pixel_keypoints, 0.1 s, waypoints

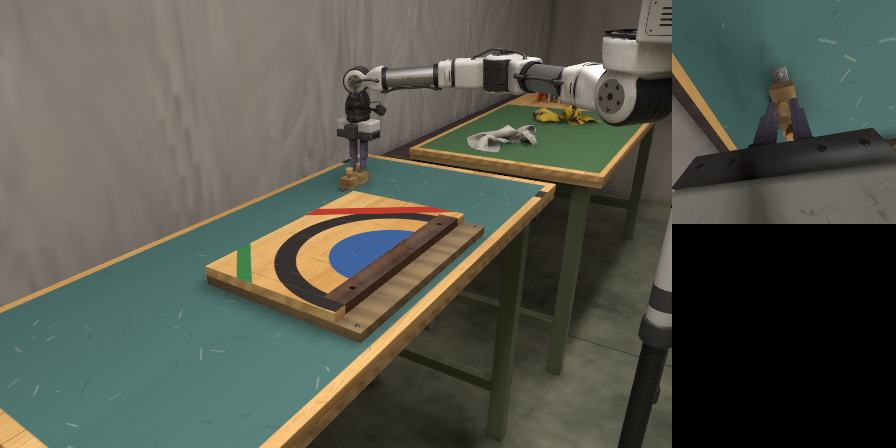R 63 -167 1509, 3 92 39, 81 21 -55, 18. Base. Camera 488, -3 -92 -39

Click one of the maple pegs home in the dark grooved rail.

R521326492518391489525392496 B500500500
